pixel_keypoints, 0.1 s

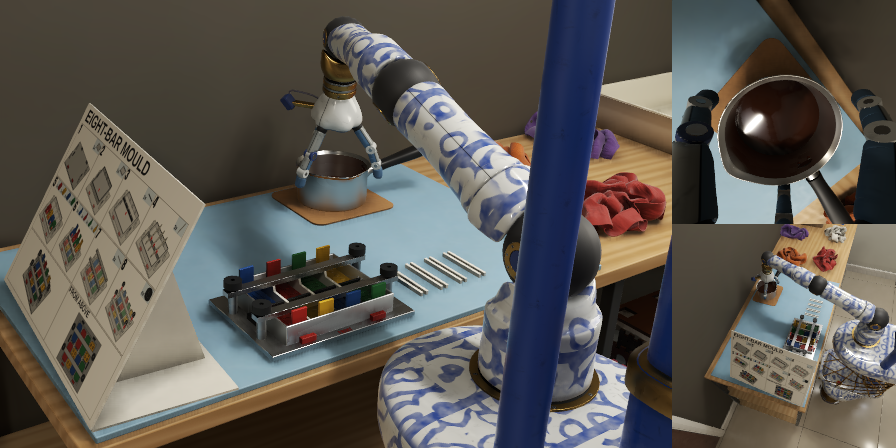R -8 -109 1738, -9 82 56, 64 -38 66, 142, tips 0 -85 145, 75 43 144, -75 43 144. Base. Camera 701, 4 -91 -41

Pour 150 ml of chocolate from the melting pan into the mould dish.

R500332503466441503522396503t500501500i497498502m503498502 B500500500
